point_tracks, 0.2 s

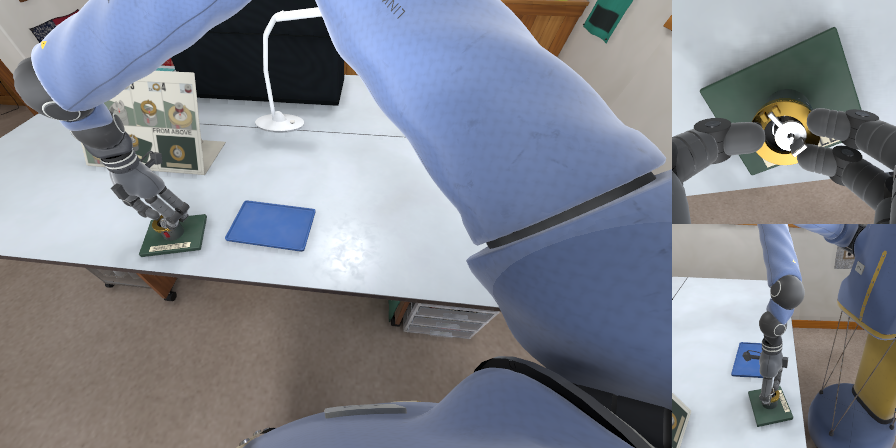R -440 -10 719, 0 64 77, 95 25 -20, 27, tips 0 -26 158, 15 26 160, -15 22 159. Base. Camera 611, 0 -64 -77
0: (138.4, 184.3, 0.627)
1: (155.9, 216.9, 0.724)
2: (171.2, 221.4, 0.714)
3: (0.000, -0.026, 0.158)
4: (0.015, 0.026, 0.160)
5: (-0.015, 0.022, 0.159)
base: (0.000, 0.000, 0.000)

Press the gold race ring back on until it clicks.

0: (140.4, 186.6, 0.627)
1: (155.5, 219.1, 0.723)
2: (175.1, 223.3, 0.715)
3: (0.000, -0.026, 0.159)
4: (0.015, 0.025, 0.161)
5: (-0.015, 0.042, 0.164)
